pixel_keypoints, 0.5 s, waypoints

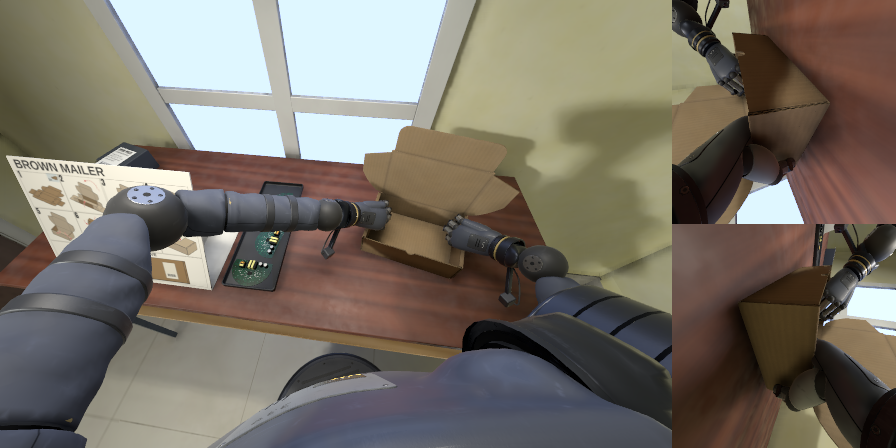R 342 25 656, 25 -24 94, -96 -20 21, 5, tips 15 35 124, 21 56 125, 4 55 124, -12 54 121, -28 54 109. L 112 -29 699, 19 -26 95, -96 -26 12, 6, tips 17 -38 124, 22 -58 125, 4 -59 124, -12 -59 121, -28 -59 110. Base. Head -16 54. Camera 1407, 0 -59 -81

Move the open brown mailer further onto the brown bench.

R630535510629516504609511512t500487500i499513501m500514501r500515500l500517500 L534501505528481506544488502t498515500i500488500m500489500r500489500l501486500 B500500500
